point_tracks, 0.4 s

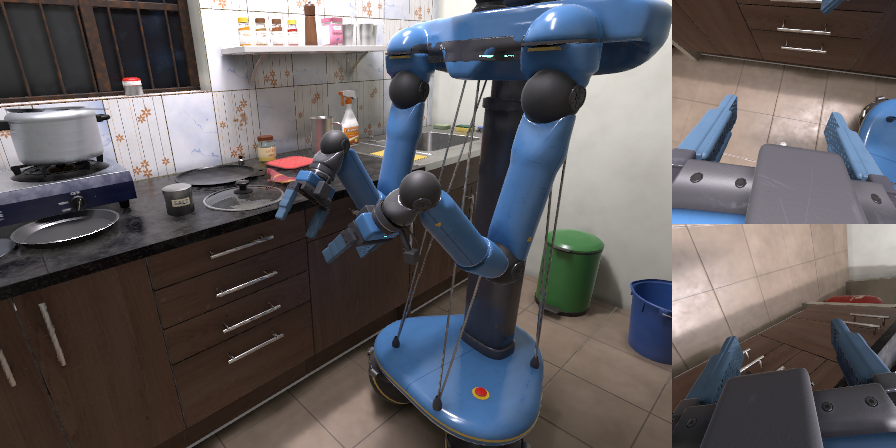R -94 0 953, -41 89 -19, -63 -43 -65, 94. L 23 61 853, -58 54 61, 71 -5 71, 94. Base. Camera 1182, -4 -93 -37
0: (316.9, 179.8, 0.977)
1: (311.8, 232.9, 0.991)
2: (279.1, 212.6, 0.916)
10: (381.9, 221.3, 0.779)
11: (363.1, 249.0, 0.893)
12: (326.6, 254.1, 0.813)
base: (0.000, 0.000, 0.000)

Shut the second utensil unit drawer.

done
